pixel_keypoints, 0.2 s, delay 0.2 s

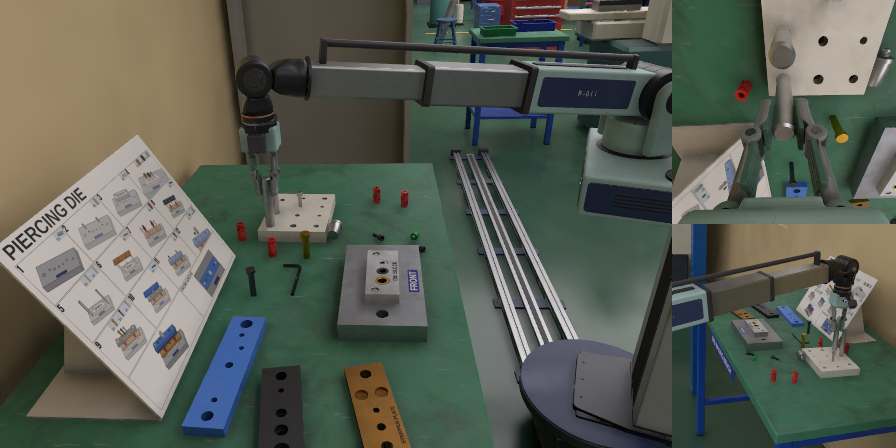R -145 -77 1108, 5 89 46, 100 0 -9, 19. Base. Camera 556, -4 -89 -46

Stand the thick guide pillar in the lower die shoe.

R423333481422419481436419482
